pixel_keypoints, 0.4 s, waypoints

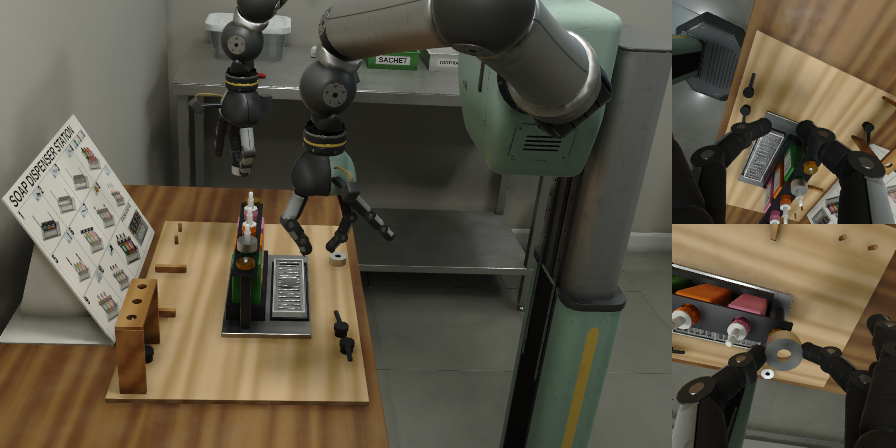R -182 -116 1470, -7 90 43, -38 -43 82, 28, tips 0 -24 144, 23 78 145, 0 22 146, -23 87 141. L -25 28 1130, -6 90 43, -92 11 -36, 21, tips 0 20 145, 23 -102 129, 0 -19 147, -23 -103 129. Base. Camera 764, 6 -90 -43

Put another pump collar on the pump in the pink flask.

R414329465420427473407419459t500515495i500500500m500477491r500501500 L487413500467529499496524501t500500500i500500500m500500500r500500500 B500500499
